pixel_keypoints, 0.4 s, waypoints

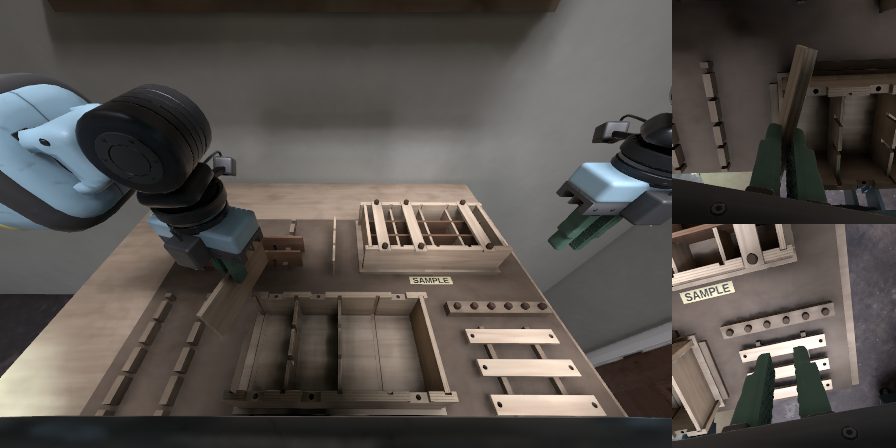R 356 25 343, 0 71 71, 100 0 0, 18. L -154 74 339, 0 70 71, 96 19 -19, 7. Base. Head 0 45. Camera 1369, 0 -71 -71

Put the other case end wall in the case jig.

R806422500 L354553368401630407387630393 B500500500 E501500
